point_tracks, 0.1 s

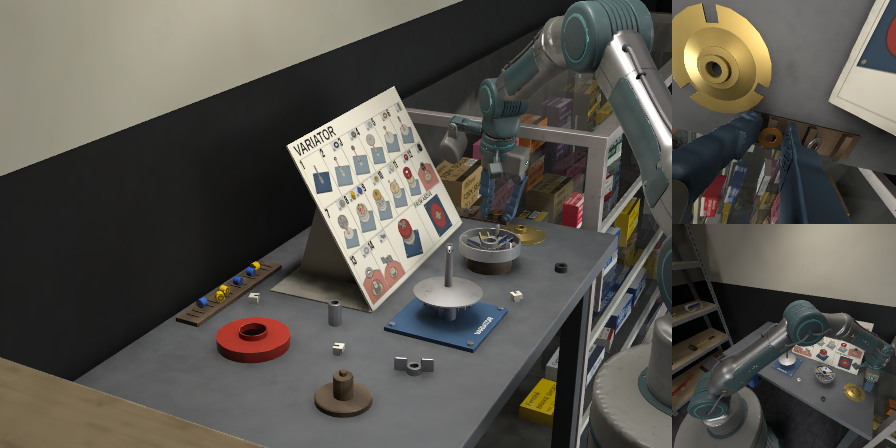R 307 -26 1913, -2 85 53, -89 -26 38, 28. Base. Camera 719, -1 -93 -38
0: (495.4, 156.9, 1.849)
1: (500.4, 213.0, 1.904)
2: (477.5, 206.9, 1.922)
base: (0.000, 0.000, 0.000)

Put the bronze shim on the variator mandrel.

0: (495.6, 149.7, 1.839)
1: (498.1, 205.6, 1.896)
2: (480.0, 200.8, 1.910)
